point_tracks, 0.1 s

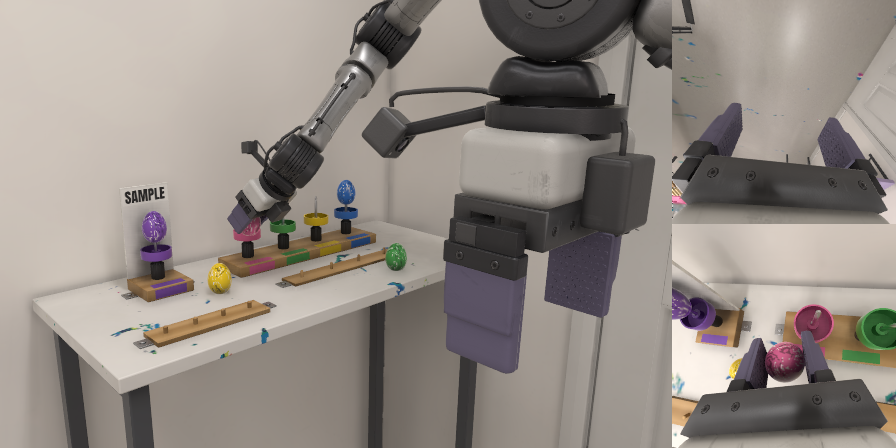R -171 -9 1158, -59 58 56, 56 -21 80, 42. L 113 50 345, -1 97 25, 73 -17 66, 94. Base. Camera 396, 0 -97 -25
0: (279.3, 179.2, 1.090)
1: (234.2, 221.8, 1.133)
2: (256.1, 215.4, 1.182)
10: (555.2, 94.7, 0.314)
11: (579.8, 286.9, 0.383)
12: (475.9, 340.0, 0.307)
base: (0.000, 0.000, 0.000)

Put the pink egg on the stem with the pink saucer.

0: (276.0, 157.6, 1.113)
1: (233.0, 199.9, 1.158)
2: (252.9, 194.8, 1.203)
10: (554.9, 94.6, 0.314)
11: (579.7, 286.9, 0.383)
12: (475.7, 339.8, 0.307)
